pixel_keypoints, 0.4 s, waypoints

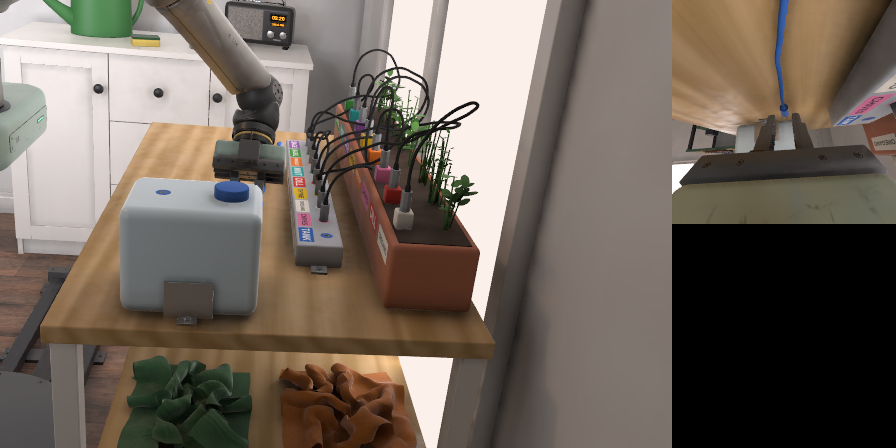R -144 -10 1137, -8 92 -40, 100 9 3, 23. Base. Camera 470, 10 -92 -37

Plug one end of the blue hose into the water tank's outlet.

R413419484390522484417526484 B500500500
